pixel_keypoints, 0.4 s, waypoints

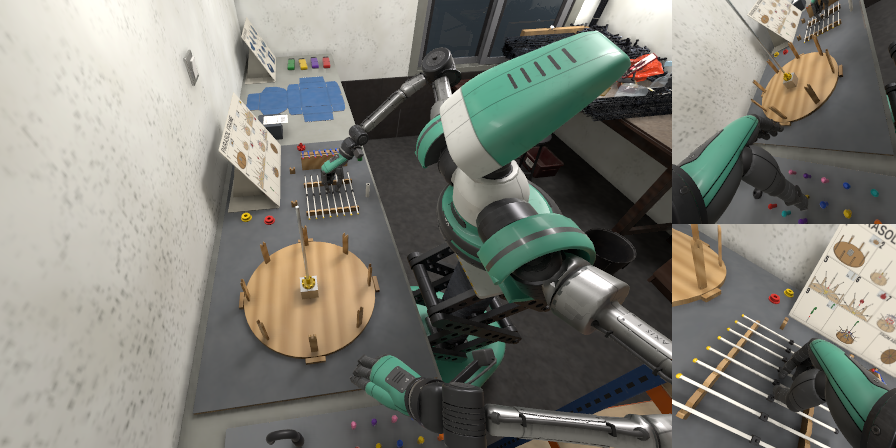R -12 -133 1200, 5 82 57, -99 11 -8, 4, tips 15 33 124, 16 60 125, 6 44 74, -10 40 66, -21 39 60. L 104 312 595, 2 69 72, 68 52 -52, 96, tips 15 12 123, 21 -106 124, 4 -106 125, -12 -107 122, -28 -104 102. Base. Camera 826, -2 -69 -73

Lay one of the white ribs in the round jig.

R494408507498451506495451507t500505500i500495500m500500500r500500500l500500499 L561710501 B500500500
